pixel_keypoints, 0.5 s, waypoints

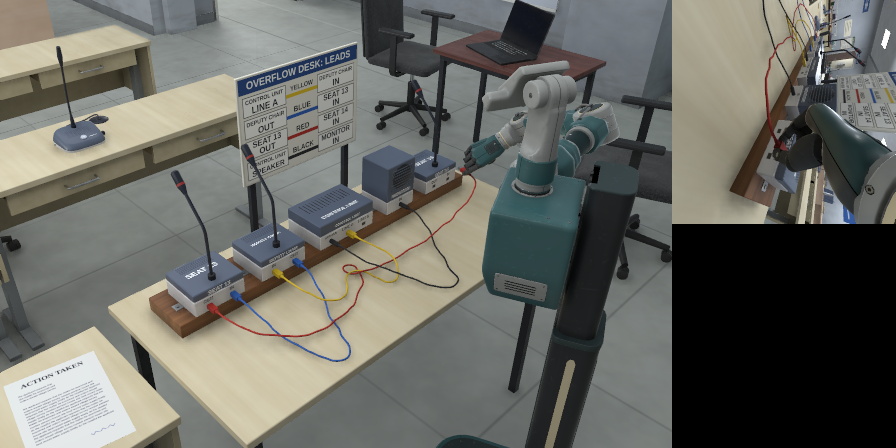R 418 -167 2112, -43 40 81, -73 38 -57, 3, tips 17 35 125, 15 60 126, 7 45 62, -10 44 55, -22 42 51. Base. Camera 1128, 0 -84 -55

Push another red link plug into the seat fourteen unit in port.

R652391502631418501628421503t501516495i502483494m500500500r500500500l500500500 B500500500
